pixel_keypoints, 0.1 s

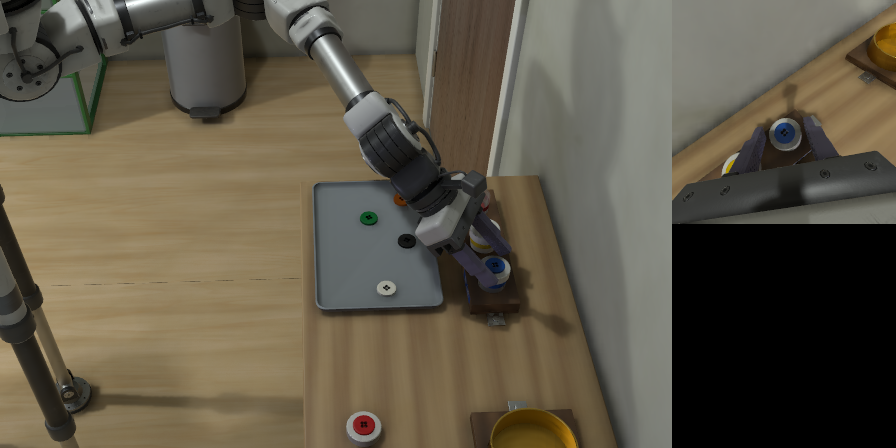R 219 53 1222, 66 69 29, -41 66 -63, 53. Base. Camera 975, 0 -70 -72

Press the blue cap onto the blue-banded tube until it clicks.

R603458495665523495649576495
